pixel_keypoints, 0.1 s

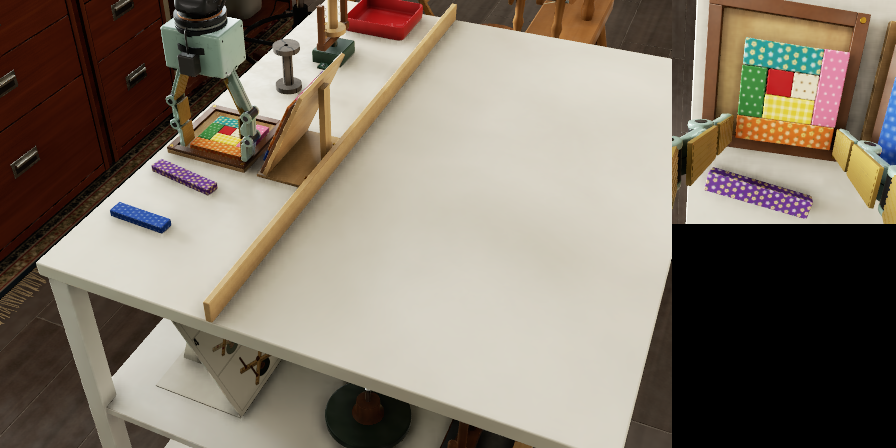R -224 -154 1596, 2 78 62, 91 25 -34, 120. Base. Camera 1716, -2 -78 -63

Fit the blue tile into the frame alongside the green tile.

R373289498347361499414386498 B500500500
